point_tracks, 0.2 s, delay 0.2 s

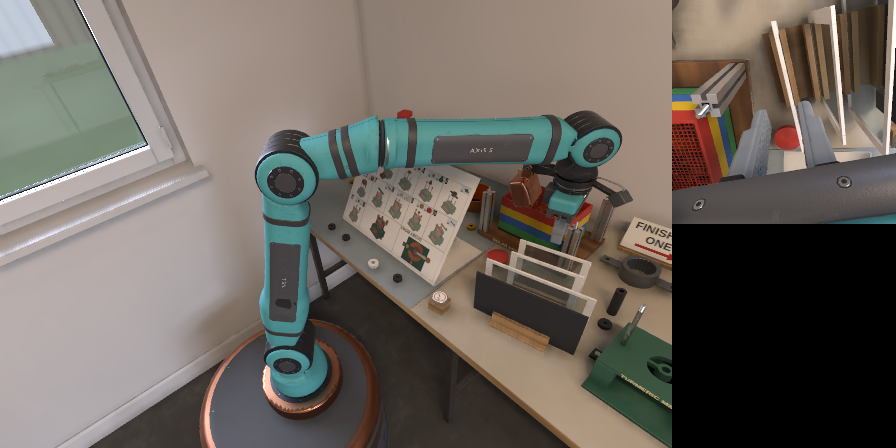R 488 21 803, 15 78 61, -66 54 -52, 26. Base. Camera 754, -15 -78 -60
0: (571.6, 186.3, 0.730)
1: (562.2, 226.8, 0.815)
2: (555.0, 238.4, 0.791)
base: (0.000, 0.000, 0.000)

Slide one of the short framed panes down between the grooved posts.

0: (569.6, 192.0, 0.737)
1: (560.5, 231.7, 0.821)
2: (553.2, 243.3, 0.797)
